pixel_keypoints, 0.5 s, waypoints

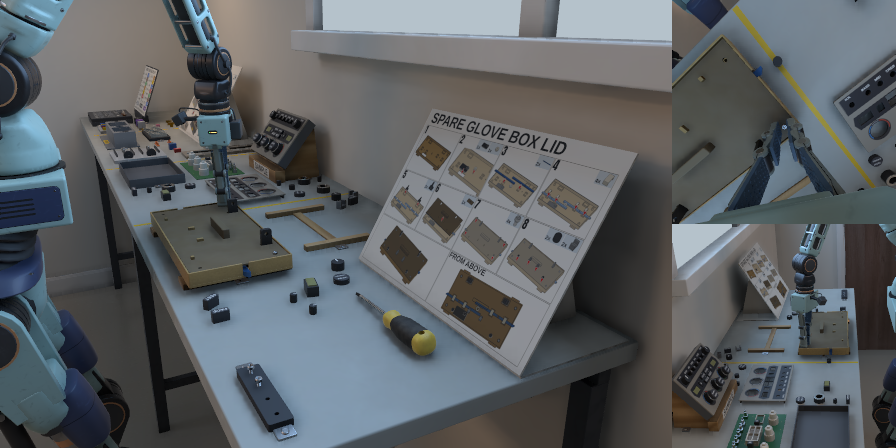R -244 -62 1285, 2 92 39, -3 -39 92, 13. Base. Camera 422, -1 -94 -33

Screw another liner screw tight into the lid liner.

R382378500389462501387454500
